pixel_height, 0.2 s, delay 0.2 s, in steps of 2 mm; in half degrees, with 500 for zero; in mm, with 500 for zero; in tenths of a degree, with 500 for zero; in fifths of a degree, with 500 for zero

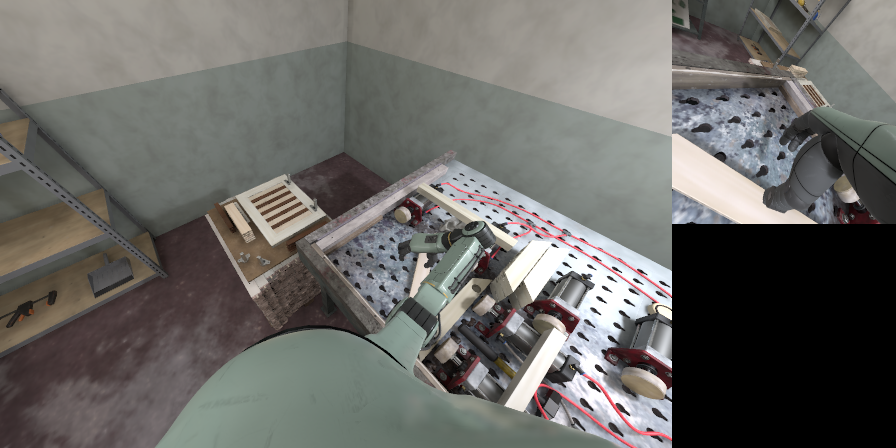R 307 760 452, 2 100 7, -91 -1 42, 74, tips 20 10 149, 31 103 150, 8 103 150, -14 49 80. Base. Head -15 50. Camera 1655, 0 77 64, 100 0 0

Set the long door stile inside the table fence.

R425261444500496499499t500500500i500500500m500500500r500500500
